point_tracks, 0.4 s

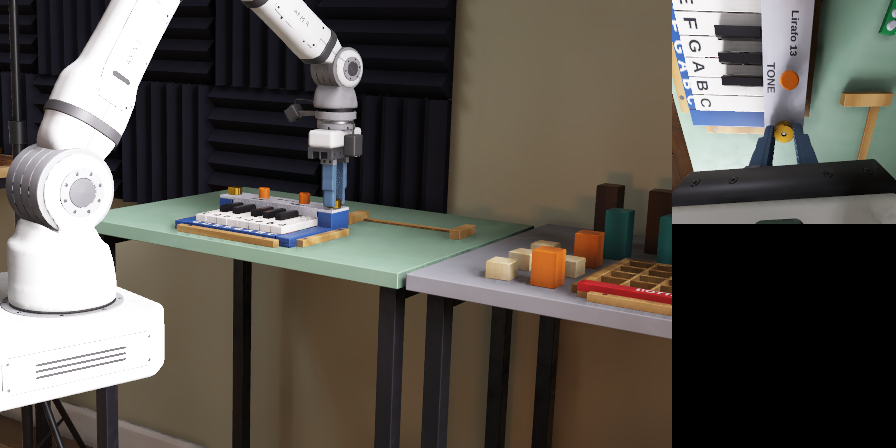R -3 -44 1730, -2 98 18, 46 -15 88, 23. Base. Camera 1119, 3 -98 -18
0: (334.5, 128.2, 1.709)
1: (327.3, 199.3, 1.711)
2: (338.9, 196.1, 1.749)
base: (0.000, 0.000, 0.000)

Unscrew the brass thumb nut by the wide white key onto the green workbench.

0: (334.4, 128.3, 1.710)
1: (336.2, 199.1, 1.717)
2: (328.6, 196.2, 1.746)
